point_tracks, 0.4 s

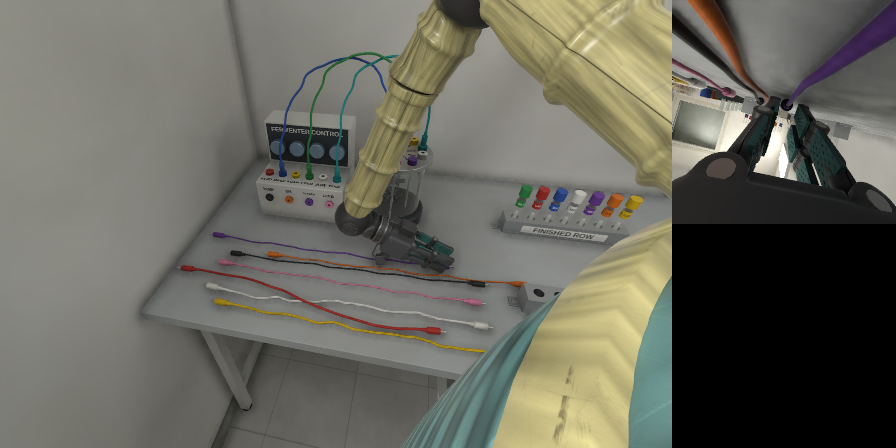R 249 80 775, 91 41 9, 23 -64 73, 22. Base. Camera 602, -1 -75 -66
0: (395.1, 236.1, 0.764)
1: (440.4, 263.5, 0.759)
2: (440.2, 250.7, 0.790)
base: (0.000, 0.000, 0.000)

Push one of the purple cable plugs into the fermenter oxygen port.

0: (395.1, 236.5, 0.765)
1: (440.2, 260.4, 0.768)
2: (440.2, 254.3, 0.783)
